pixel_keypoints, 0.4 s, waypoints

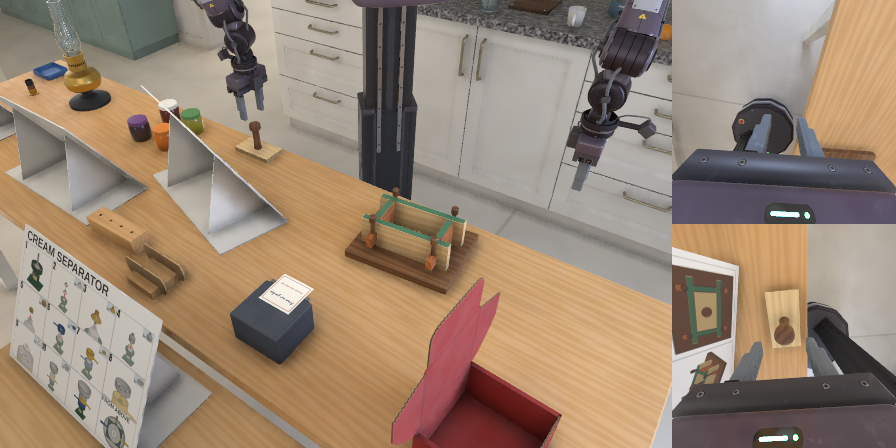R -237 -320 1514, 5 76 65, 60 -54 59, 57. L 525 -96 1151, 3 75 66, -52 57 -63, 34. Base. Camera 1666, -4 -76 -65

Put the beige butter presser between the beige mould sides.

R413297524409363523428346523 L757360500 B500500500
